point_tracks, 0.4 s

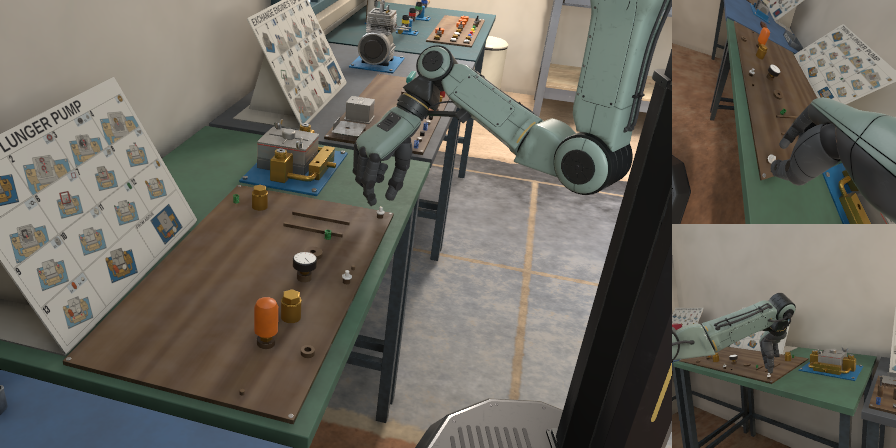R 88 -57 1363, -6 87 48, -83 22 -51, 12, tips 19 34 149, 21 78 150, 8 52 89, -13 49 79. Base. Camera 1458, 6 -88 -48
0: (386.4, 135.7, 1.305)
1: (386.9, 191.8, 1.371)
2: (373.8, 195.2, 1.355)
3: (0.019, 0.034, 0.149)
4: (0.021, 0.078, 0.150)
5: (0.008, 0.052, 0.089)
6: (-0.013, 0.049, 0.079)
base: (0.000, 0.000, 0.000)

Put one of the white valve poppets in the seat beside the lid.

0: (386.1, 138.5, 1.307)
1: (386.9, 194.4, 1.373)
2: (373.8, 197.8, 1.357)
4: (0.020, 0.078, 0.150)
